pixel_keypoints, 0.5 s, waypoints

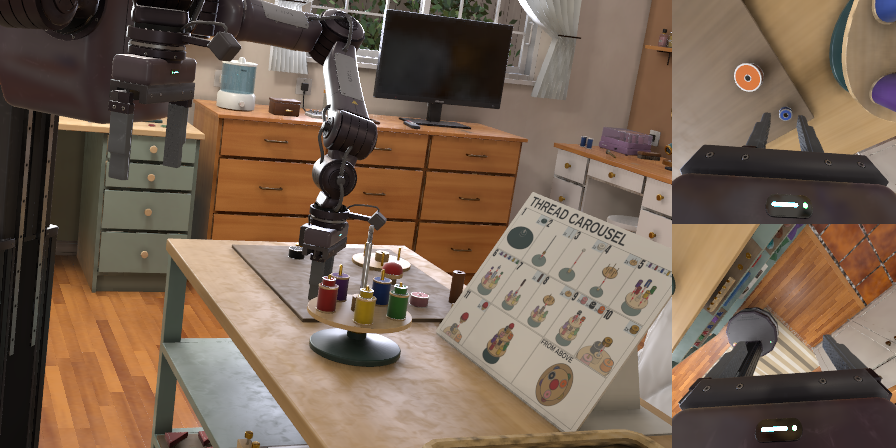R -217 -71 1120, -13 97 22, -33 17 -93, 110. L -30 118 1730, -13 97 22, -30 18 -94, 38. Base. Camera 542, 13 -97 -22

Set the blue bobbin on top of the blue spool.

R321250500339398500282417500 L490518503479617513482614492 B500500500
